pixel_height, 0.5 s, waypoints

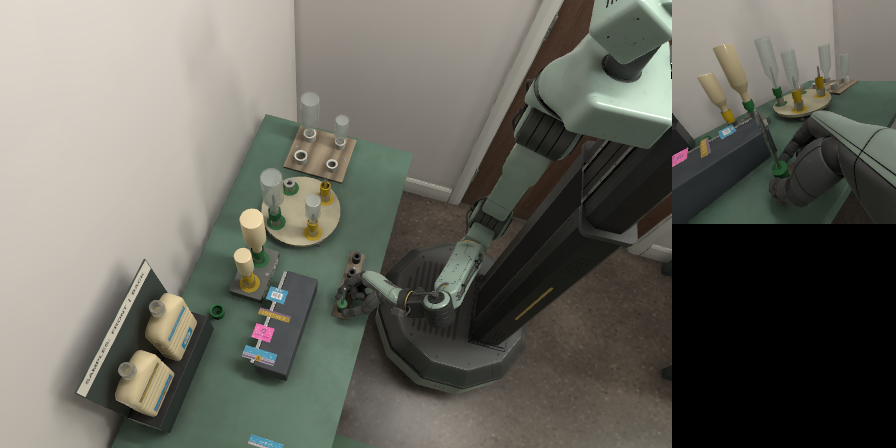R 86 1314 461, -73 65 -23, -31 0 95, 15, tips 20 31 149, 21 77 150, 8 53 90, -14 48 79. Base. Camera 1361, 4 88 47, 100 -5 0

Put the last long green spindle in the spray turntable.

R343302047500499500485t501513497i502486497m500499496r500500497 B500500500
